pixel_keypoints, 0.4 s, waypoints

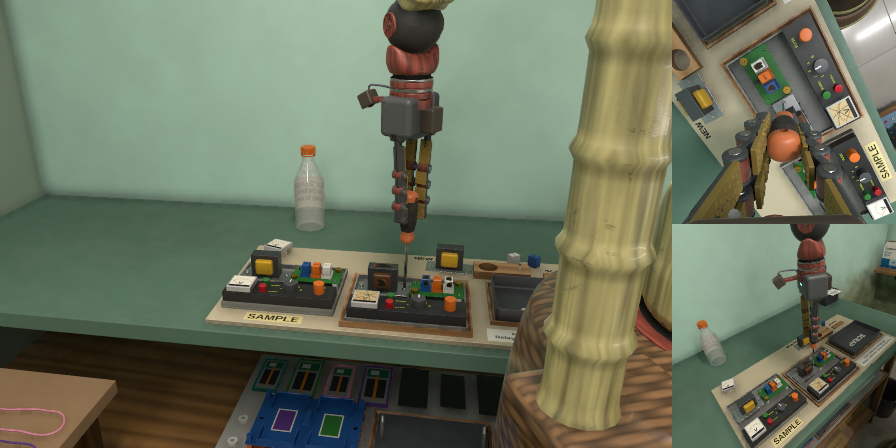R 114 -26 932, 1 93 37, -61 30 -73, 25. Base. Camera 1375, -1 -93 -37

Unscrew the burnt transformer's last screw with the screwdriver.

R573368501566471501574483502 B500500500
